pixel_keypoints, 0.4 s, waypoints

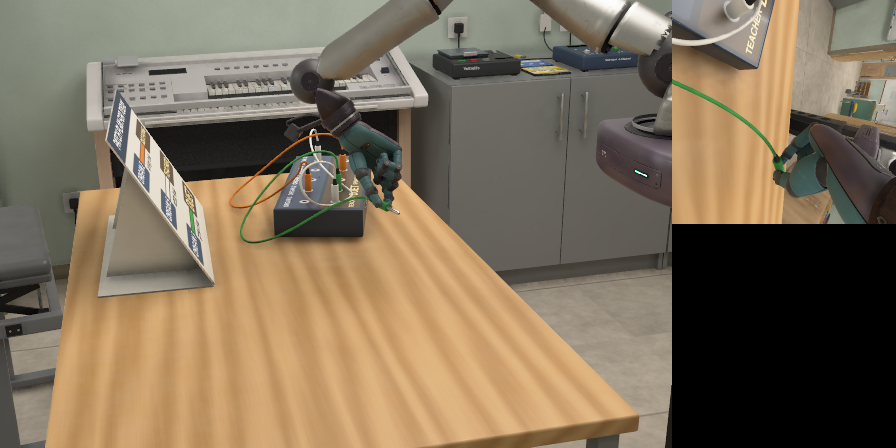R 78 -39 1574, 21 89 -40, 74 12 66, 1, tips 15 36 124, 16 60 126, 7 44 64, -10 41 57, -21 41 52. Base. Camera 615, -3 -94 -34

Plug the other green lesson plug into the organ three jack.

R526305540515384539519391537t501509497i501491497m500501499r499501500l500501500 B500500500
